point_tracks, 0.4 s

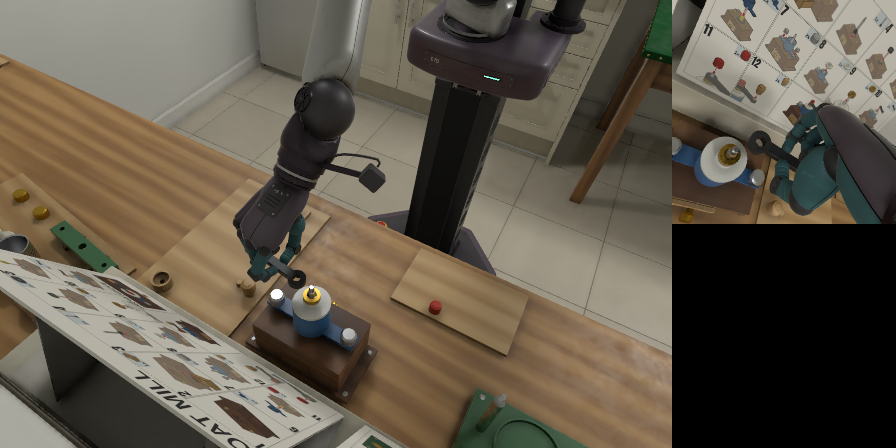R -84 65 668, -5 69 73, -63 54 -55, 3, tips 18 33 106, 18 58 108, 6 45 63, -10 43 56, -22 42 51. Base. Camera 730, 3 -67 -74
0: (272.1, 209.3, 0.581)
1: (281.8, 263.6, 0.675)
2: (270.4, 273.2, 0.662)
3: (0.018, 0.033, 0.106)
4: (0.018, 0.058, 0.108)
5: (0.006, 0.045, 0.063)
6: (-0.010, 0.043, 0.056)
7: (-0.022, 0.042, 0.051)
base: (0.000, 0.000, 0.000)

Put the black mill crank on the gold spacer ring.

0: (274.7, 222.7, 0.574)
1: (282.8, 276.9, 0.666)
2: (274.2, 286.2, 0.654)
3: (0.019, 0.047, 0.099)
4: (0.021, 0.045, 0.100)
6: (-0.010, 0.042, 0.056)
7: (-0.021, 0.042, 0.051)
